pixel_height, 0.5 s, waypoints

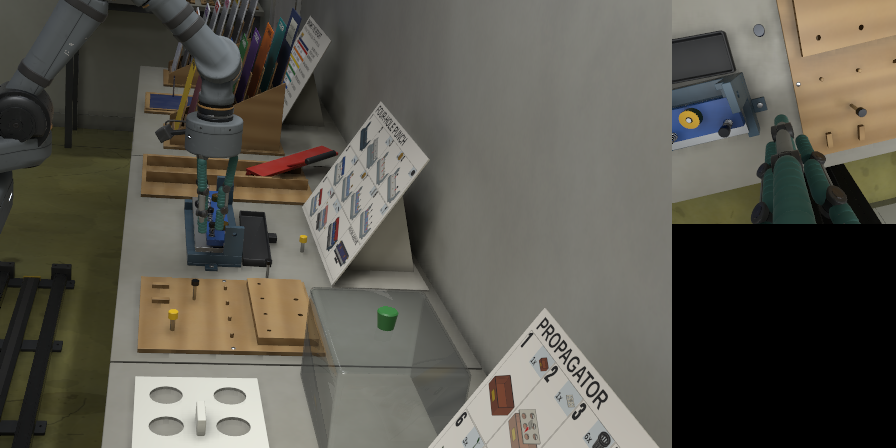R -161 642 1641, 1 100 0, 63 0 -77, 26. Base. Camera 742, 4 35 93, 99 -12 0

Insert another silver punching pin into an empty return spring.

R197259073499500500500
